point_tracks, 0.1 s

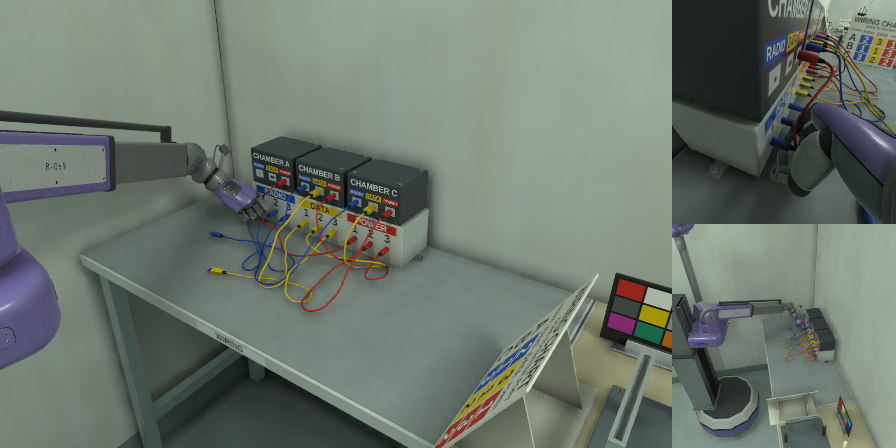R -207 -29 1452, 31 58 75, 80 26 -54, 0, tips 17 34 103, 18 63 104, 7 33 78, -9 30 74, -18 31 66. Base. Camera 1423, -2 -89 -46
0: (238.0, 183.9, 1.361)
1: (255.2, 211.4, 1.457)
2: (260.6, 213.3, 1.446)
3: (0.017, 0.034, 0.103)
4: (0.018, 0.063, 0.104)
5: (0.007, 0.033, 0.078)
6: (-0.009, 0.030, 0.074)
7: (-0.018, 0.031, 0.066)
base: (0.000, 0.000, 0.000)

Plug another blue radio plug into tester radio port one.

0: (235.1, 184.6, 1.354)
1: (251.5, 212.0, 1.451)
2: (259.0, 214.6, 1.437)
3: (0.017, 0.029, 0.105)
4: (0.018, 0.067, 0.105)
5: (0.007, 0.034, 0.080)
6: (-0.009, 0.032, 0.080)
7: (-0.018, 0.032, 0.068)
